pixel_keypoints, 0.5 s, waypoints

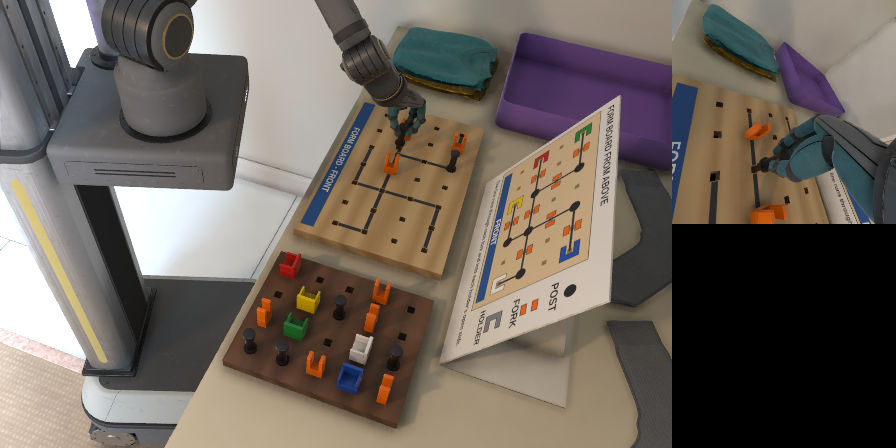R 127 -182 1131, -6 65 76, 90 -29 32, 6, tips 12 30 104, 18 50 105, 3 48 105. Base. Camera 1573, 6 -65 -76

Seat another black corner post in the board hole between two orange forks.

R573288506560367507568363505t501508498i499495499m500497499 B500500500
